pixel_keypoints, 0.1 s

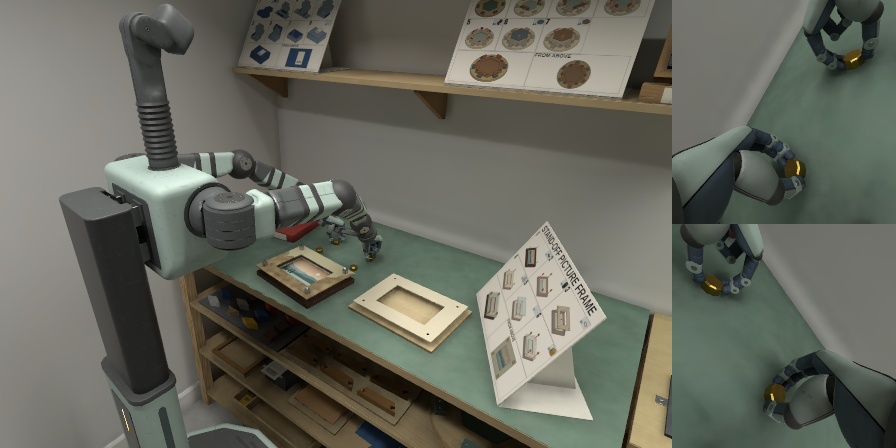R 119 115 1470, 0 90 44, 54 -37 76, 19, tips 12 23 104, 20 54 105, 5 55 105, -9 36 47. L 1 61 1582, 0 90 44, -87 22 -44, 19, tips 13 -23 104, 20 -55 105, 6 -55 105, -9 -36 46. Base. Camera 1617, -1 -90 -43

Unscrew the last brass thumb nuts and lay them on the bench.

R534502500531550504534546496t501513496i499495499m500494498r500500500 L499480500496524502502522498t501487496i499507498m500506498r500500500 B500500500
